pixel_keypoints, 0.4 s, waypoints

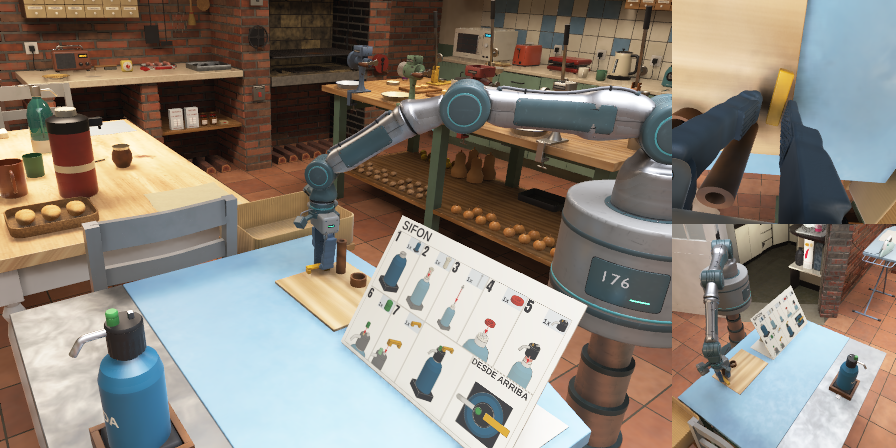R -40 98 1439, -3 92 40, -43 -37 82, 26. Base. Camera 1496, 3 -92 -40

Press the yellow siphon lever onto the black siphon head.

R485497502487562507483554497
